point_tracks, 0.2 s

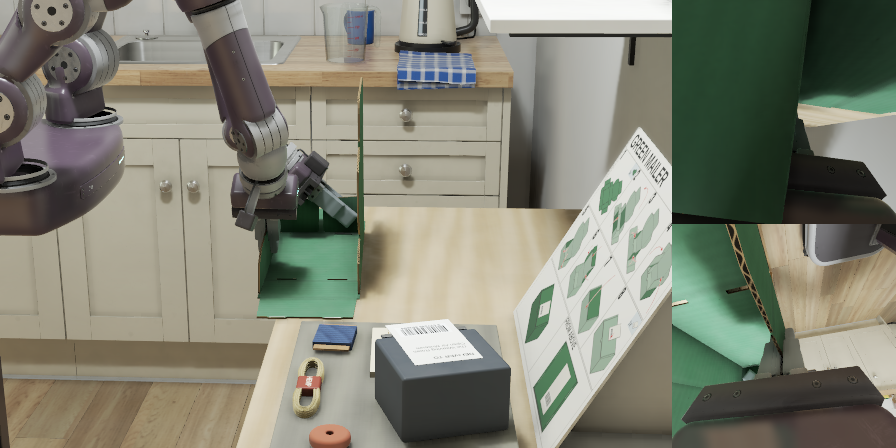R -103 27 1715, 1 70 72, -100 -3 4, 7. L 20 -14 1868, 77 63 10, 12 -30 95, 7. Base. Camera 1380, -1 -95 -30
0: (263.3, 183.9, 1.629)
1: (276.3, 240.9, 1.714)
2: (258.9, 240.3, 1.716)
10: (291.4, 168.8, 1.856)
11: (347.8, 212.3, 1.881)
12: (346.1, 217.0, 1.855)
base: (0.000, 0.000, 0.000)

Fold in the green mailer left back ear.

0: (263.8, 184.8, 1.630)
1: (284.7, 241.9, 1.715)
2: (252.3, 240.7, 1.718)
10: (289.8, 175.4, 1.860)
11: (347.3, 217.4, 1.884)
12: (345.6, 222.2, 1.858)
